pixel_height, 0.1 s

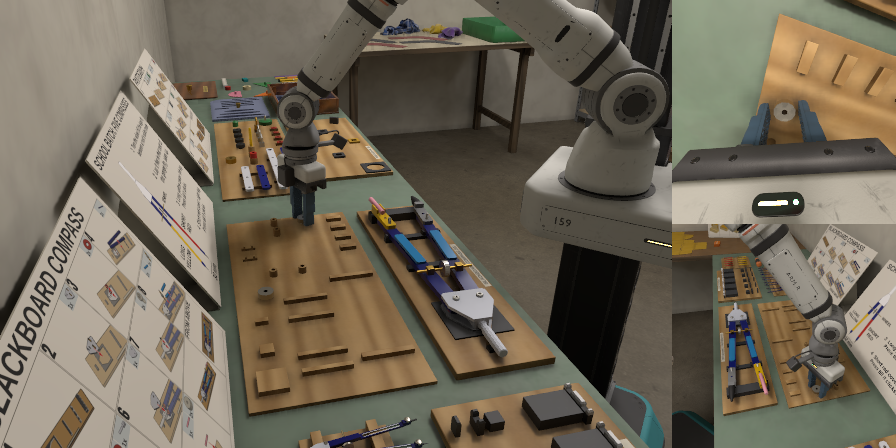R -75 495 1050, 0 100 0, 57 0 -82, 34. Base. Camera 511, -1 44 90, 100 1 0

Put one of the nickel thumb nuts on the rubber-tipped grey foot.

R302215016500500500466 B500500500
